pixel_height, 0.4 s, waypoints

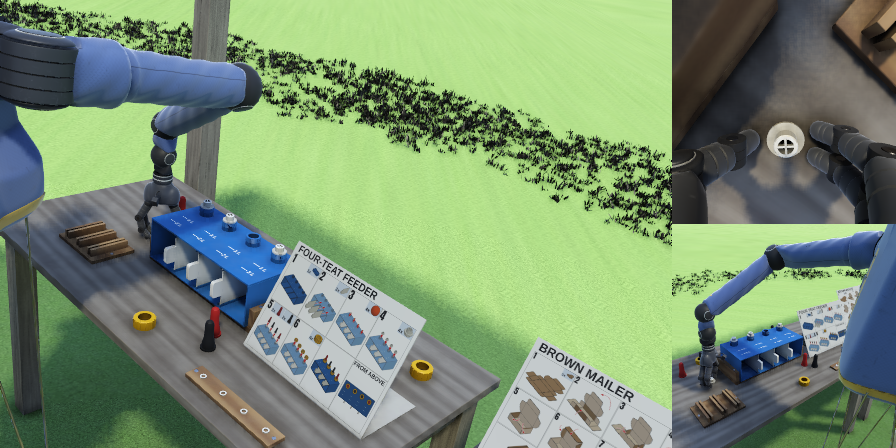R -406 1071 2031, 0 100 0, -99 0 13, 52, tips 0 -38 177, 15 37 178, -15 37 178. Base. Camera 1093, 6 43 90, 99 -14 0

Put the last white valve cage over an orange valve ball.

R159232020500500500486t500508500i500493500m500492500
